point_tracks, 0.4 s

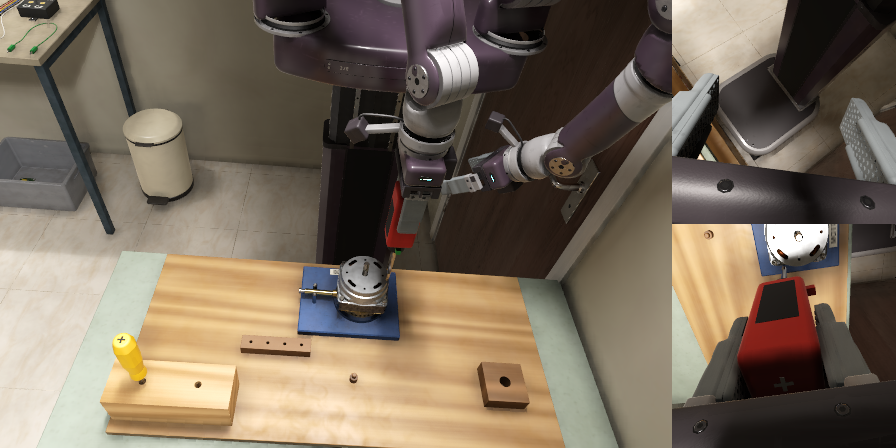R 104 -18 699, -7 68 73, -1 -73 68, 46. L 246 -96 929, -54 8 84, 72 -48 50, 94. Base. Camera 800, 7 -67 -73
0: (421.6, 146.2, 0.611)
1: (407.5, 227.2, 0.677)
2: (402.4, 195.2, 0.722)
10: (512.2, 163.2, 0.828)
11: (476.5, 162.3, 0.958)
12: (442.7, 187.3, 0.900)
base: (0.000, 0.000, 0.000)

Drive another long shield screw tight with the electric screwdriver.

0: (417.8, 169.1, 0.626)
1: (403.6, 244.2, 0.694)
2: (400.3, 216.7, 0.732)
10: (512.2, 163.1, 0.829)
11: (476.5, 162.2, 0.958)
12: (442.9, 187.2, 0.900)
